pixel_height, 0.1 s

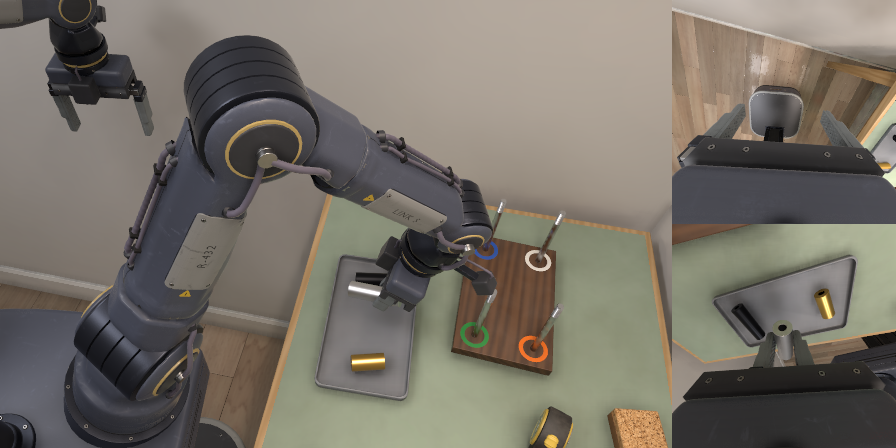R 86 733 445, -29 95 10, -34 -1 -94, 24. L -352 634 697, 0 100 0, 100 0 -7, 110. Camera 827, 1 79 62, 100 -2 0

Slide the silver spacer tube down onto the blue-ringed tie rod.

R392276127493500483476 L110123193500500500500
